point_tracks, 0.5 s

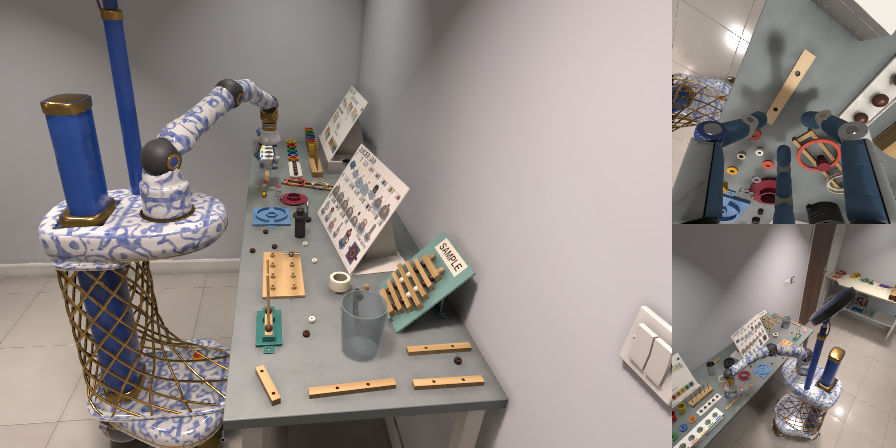R -282 -255 1869, -5 90 43, 99 -2 16, 46, tips 0 -31 147, 26 16 147, -27 15 147. Base. Camera 701, 5 -89 -45
0: (268.5, 135.4, 1.817)
1: (261.1, 163.1, 1.864)
2: (276.6, 163.2, 1.875)
3: (0.000, -0.031, 0.147)
4: (0.026, 0.016, 0.147)
5: (-0.027, 0.015, 0.147)
base: (0.000, 0.000, 0.000)

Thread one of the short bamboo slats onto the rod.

0: (268.6, 137.2, 1.834)
1: (261.3, 164.5, 1.883)
2: (276.7, 164.6, 1.892)
3: (0.000, -0.030, 0.147)
